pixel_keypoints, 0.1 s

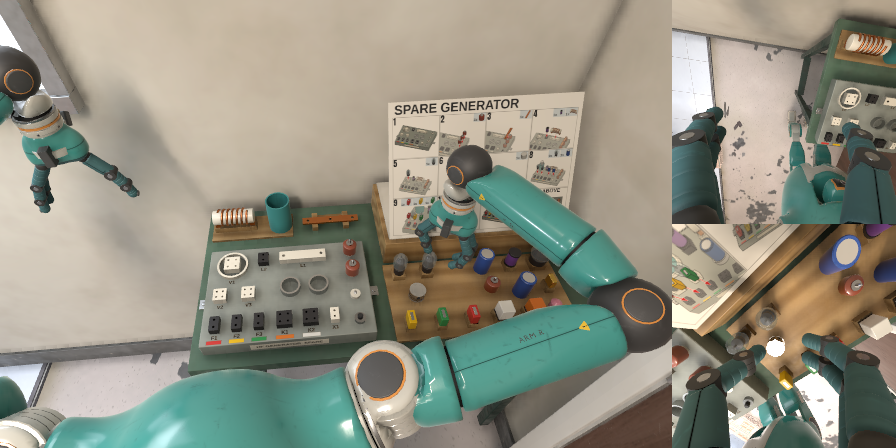R 220 61 839, 1 66 75, 86 38 -34, 39, tips 0 -29 145, 12 28 146, -12 28 147. L -447 -51 730, 1 66 75, 98 -14 11, 126, tips 0 75 145, 12 -74 147, -12 -74 147. Base. Camera 1621, -1 -66 -75

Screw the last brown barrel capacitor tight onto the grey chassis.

R638489504609544496641549512t500500500i500499500m500499500 L218376500
